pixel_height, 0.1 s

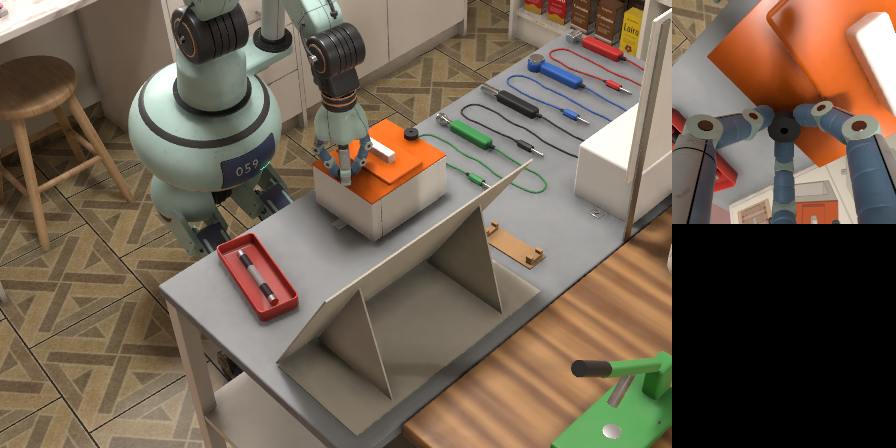R -57 1105 1344, 0 100 -1, 90 0 -44, 20, tips 0 -18 146, 16 8 146, -16 10 146. Base. Camera 1218, -4 67 74, 100 7 0

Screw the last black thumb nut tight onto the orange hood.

R344172111500555499485t500514494i480493490m519489489 B500500500
